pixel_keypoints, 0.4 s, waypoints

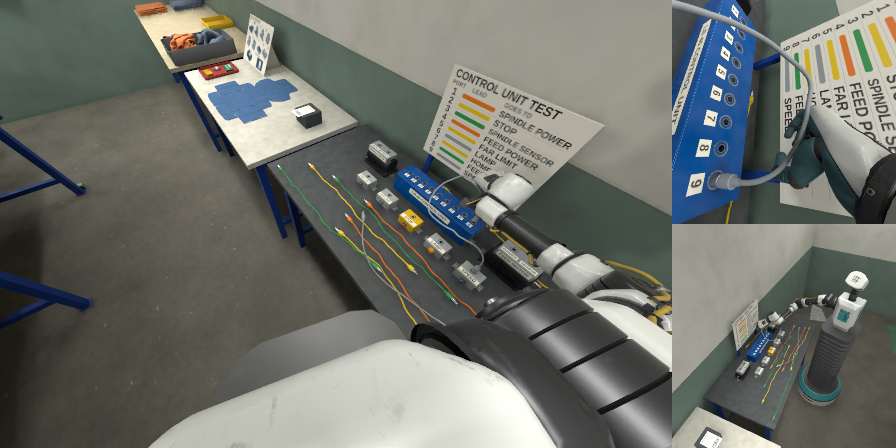R 512 -101 776, 49 36 79, -12 -87 47, 13, tips 17 27 107, 18 66 108, 6 44 74, -10 40 66, -21 39 60. Base. Head -18 55. Camera 730, 0 -57 -82

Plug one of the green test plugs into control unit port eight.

R638427503645449502641441495t500500500i500500500m500500500r500500499l500500500 B500500500 E500500
